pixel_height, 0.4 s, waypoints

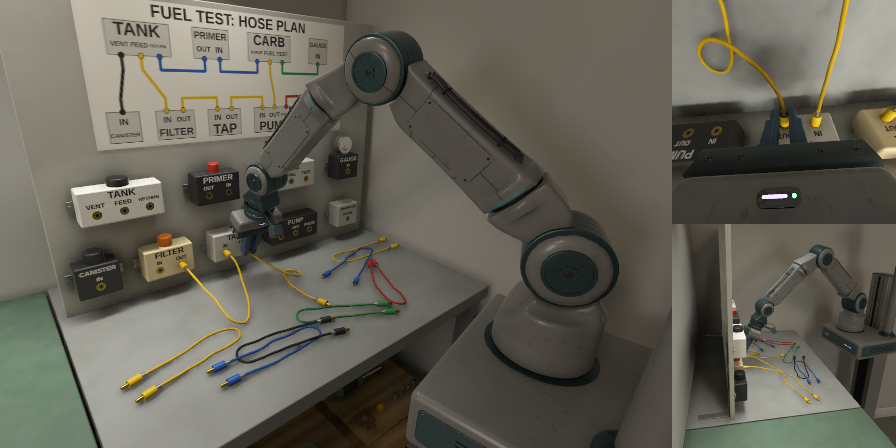R -197 427 883, -27 91 31, -76 0 -65, 12. Camera 509, 2 37 93, 100 -4 0

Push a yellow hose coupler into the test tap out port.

R245246082501500501488
